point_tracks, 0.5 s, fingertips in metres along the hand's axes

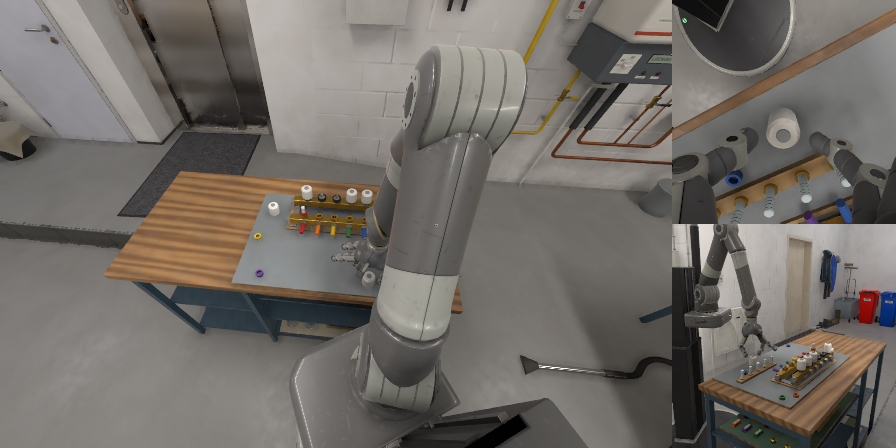R 113 166 872, -2 62 78, -81 -47 35, 57, tips 0 -41 175, 30 125 157, 0 39 178, -30 124 157. Base. Head -22 51. Camera 861, 0 -63 -77
0: (373.5, 253.4, 0.778)
1: (378.4, 278.6, 0.859)
2: (358.9, 266.2, 0.886)
3 thumb: (0.000, -0.041, 0.175)
4 index: (0.030, 0.125, 0.157)
5 middle: (0.000, 0.039, 0.178)
6 ring: (-0.030, 0.124, 0.157)
base: (0.000, 0.000, 0.000)
head: (-0.390, 0.886)

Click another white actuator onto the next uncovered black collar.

0: (372.7, 258.7, 0.805)
1: (376.2, 281.8, 0.887)
2: (359.8, 271.4, 0.910)
3 thumb: (0.000, -0.034, 0.175)
5 middle: (0.000, 0.032, 0.178)
